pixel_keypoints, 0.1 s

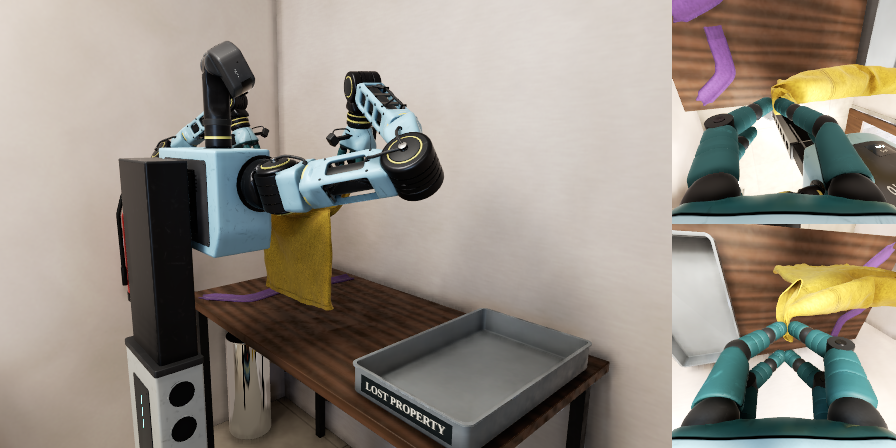R 46 -107 1111, -6 88 46, -65 -39 66, 0, tips 18 -4 131, 19 11 132, -19 6 132, -19 -5 132. L -253 -160 1405, 27 96 7, 59 -11 -80, 0, tips 19 -3 129, 19 -18 131, -19 -40 131, -19 37 131. Base. Camera 562, 0 -98 -18

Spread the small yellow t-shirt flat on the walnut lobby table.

R522367502t500512494i500482492m500482490r500519490 L406369501420424498416427504t500493497i500516494m500499500r500500500 B500500500
